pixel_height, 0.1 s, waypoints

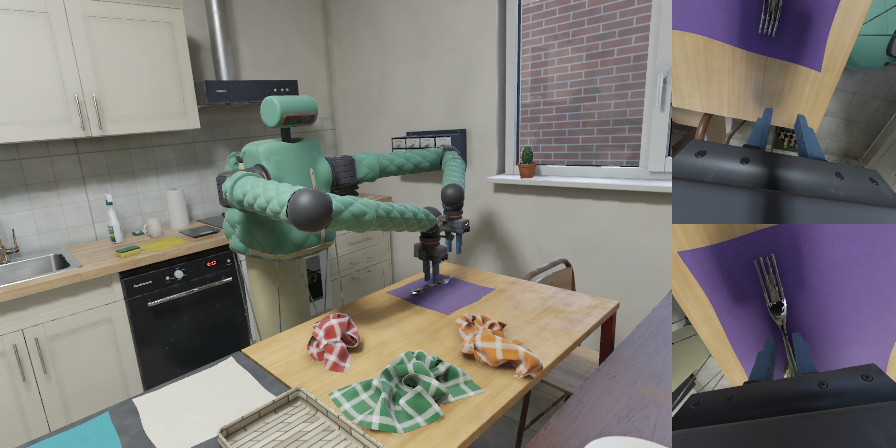R 284 541 1380, 0 100 0, 63 0 -78, 24. L 404 495 1537, 0 100 0, -63 0 78, 32. Base. Camera 707, -2 23 97, 100 8 0

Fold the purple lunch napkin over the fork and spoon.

R429273182500500500500 L451249211500500501500 B500500500
